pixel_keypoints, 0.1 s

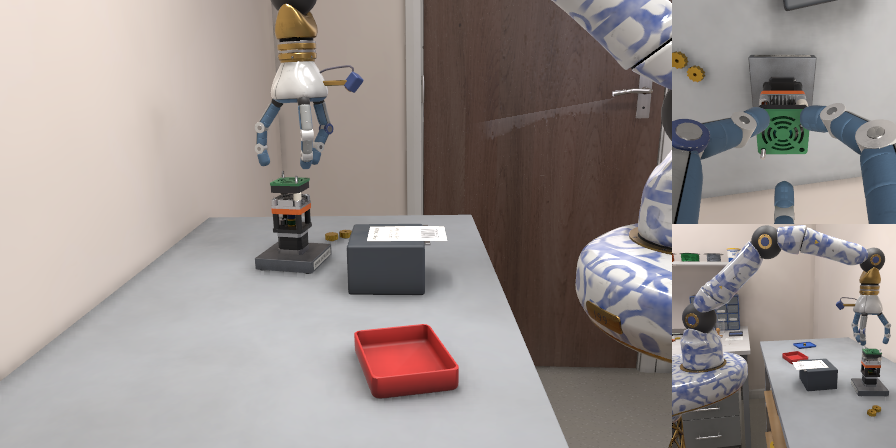R -53 -107 944, 4 97 25, -74 20 -65, 57, tips 0 -21 146, 20 11 147, -58 34 147. Base. Camera 322, -4 -96 -26

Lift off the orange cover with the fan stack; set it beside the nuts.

R462287500483397499449406502t500499500i499499499m500500500 B500500500
